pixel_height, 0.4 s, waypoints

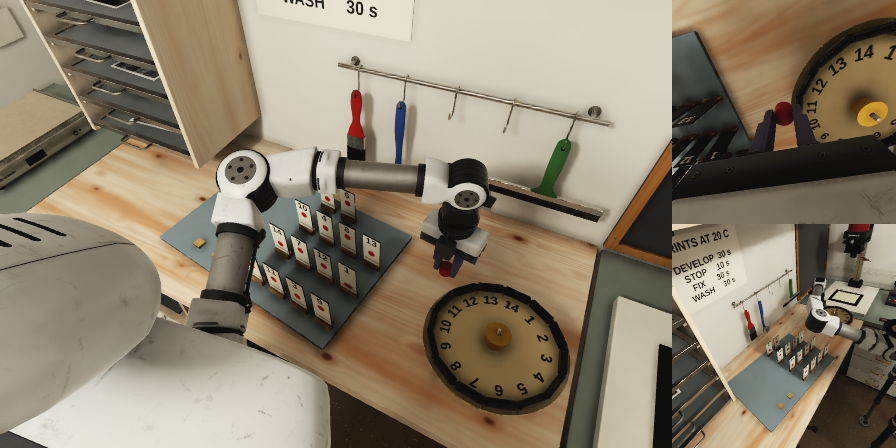R 185 688 502, 0 100 1, 80 1 -60, 24. Base. Camera 844, -4 74 67, 100 5 0

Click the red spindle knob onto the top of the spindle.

R491300179500500500476 B500500500
